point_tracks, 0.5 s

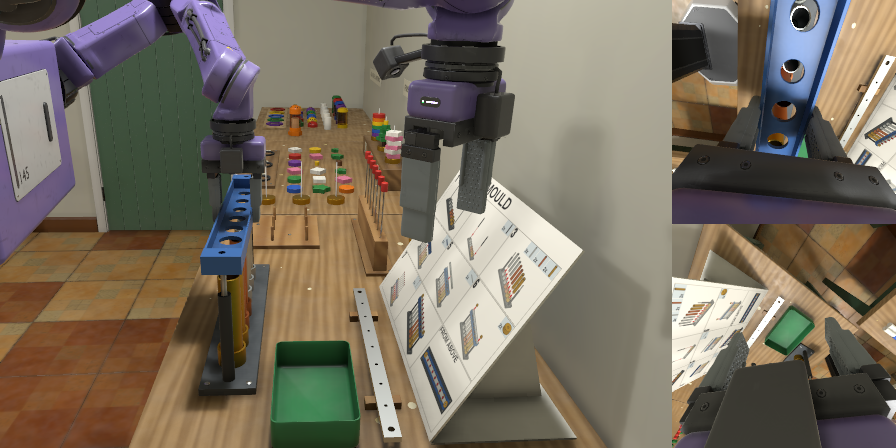R 105 -12 516, -2 94 35, -64 26 -72, 94. L -161 -18 880, -3 94 35, 100 0 7, 52. Base. Camera 498, 2 -93 -35
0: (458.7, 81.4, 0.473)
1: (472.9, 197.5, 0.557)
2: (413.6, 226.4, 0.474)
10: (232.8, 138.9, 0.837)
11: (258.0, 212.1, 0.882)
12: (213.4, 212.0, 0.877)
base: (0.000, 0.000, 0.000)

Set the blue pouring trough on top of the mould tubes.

0: (458.2, 81.1, 0.473)
1: (472.6, 197.3, 0.557)
2: (413.1, 226.2, 0.474)
10: (232.5, 142.4, 0.839)
11: (254.2, 215.2, 0.883)
12: (217.1, 215.2, 0.879)
